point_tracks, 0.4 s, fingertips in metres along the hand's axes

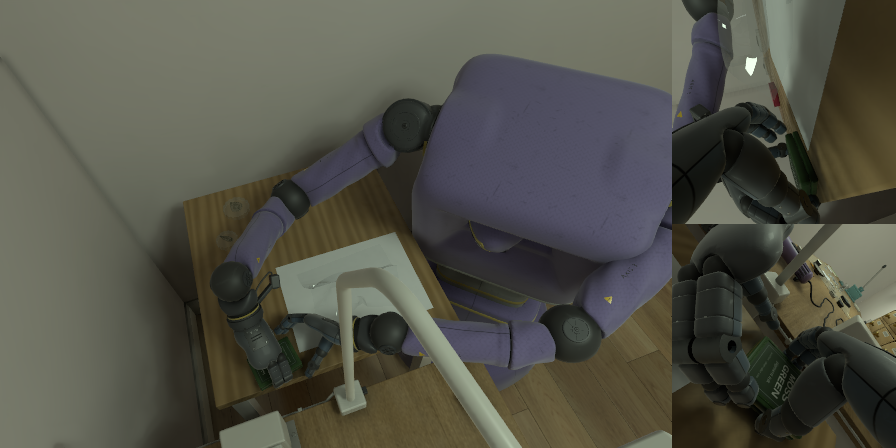R -126 273 842, -4 65 76, 53 66 -53, 63, tips 17 2 106, 26 80 106, 7 80 106. L -78 248 843, -71 68 17, 57 70 -43, 83, tips 17 11 104, 26 -92 107, 7 -92 107. Camera 849, -4 -59 -81
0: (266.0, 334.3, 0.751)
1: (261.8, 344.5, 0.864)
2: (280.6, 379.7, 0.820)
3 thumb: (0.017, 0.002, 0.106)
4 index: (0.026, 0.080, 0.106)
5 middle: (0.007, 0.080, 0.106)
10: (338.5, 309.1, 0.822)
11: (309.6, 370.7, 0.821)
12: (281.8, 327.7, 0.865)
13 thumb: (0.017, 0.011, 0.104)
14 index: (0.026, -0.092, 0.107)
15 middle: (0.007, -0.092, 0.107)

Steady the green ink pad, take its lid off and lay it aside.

0: (266.1, 334.5, 0.751)
1: (263.5, 347.8, 0.861)
2: (278.9, 376.6, 0.824)
3 thumb: (0.019, 0.016, 0.105)
4 index: (0.026, 0.070, 0.107)
5 middle: (0.007, 0.075, 0.106)
10: (333.2, 313.7, 0.825)
11: (304.3, 375.2, 0.823)
12: (276.9, 332.1, 0.867)
